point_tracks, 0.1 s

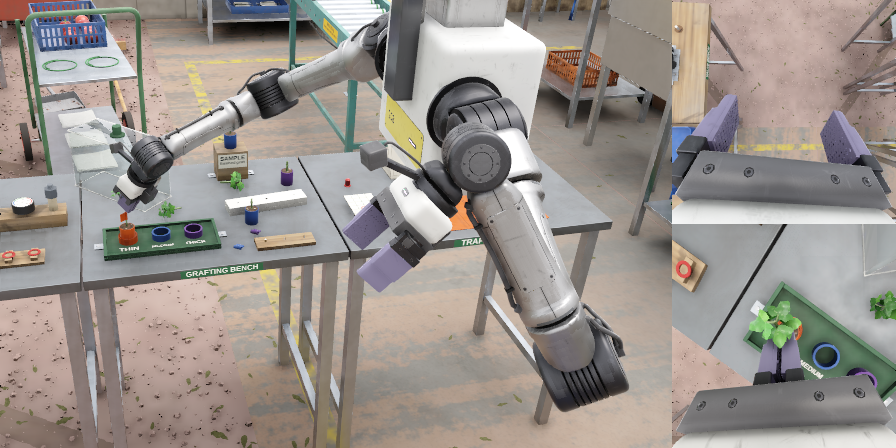R -501 -49 1806, -50 59 64, 48 -42 77, 2. L 37 36 912, -72 66 21, -15 -45 88, 94. Camera 1020, 5 -86 -51
0: (143.2, 170.9, 1.730)
1: (123.1, 204.3, 1.797)
2: (129.4, 200.6, 1.814)
10: (440.0, 186.4, 0.887)
11: (357.3, 231.3, 0.963)
12: (375.1, 276.7, 0.862)

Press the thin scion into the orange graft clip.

0: (143.2, 171.0, 1.730)
1: (123.0, 204.5, 1.798)
2: (129.7, 200.6, 1.815)
10: (440.0, 186.4, 0.887)
11: (357.3, 231.2, 0.963)
12: (375.0, 276.7, 0.862)
